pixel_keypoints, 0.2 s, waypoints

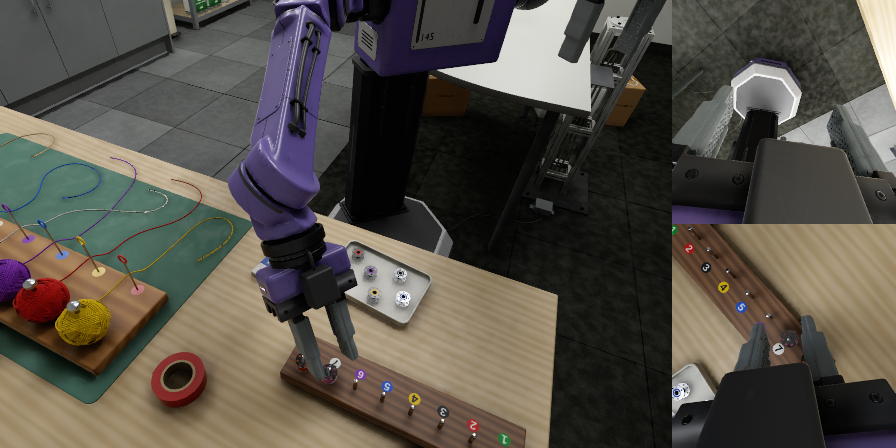R -6 152 464, 28 94 21, -85 35 -41, 34. L 365 -245 555, -4 72 69, -94 22 -28, 94. Camera 499, 4 -72 -69

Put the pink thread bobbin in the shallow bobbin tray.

R462564522 L811109500
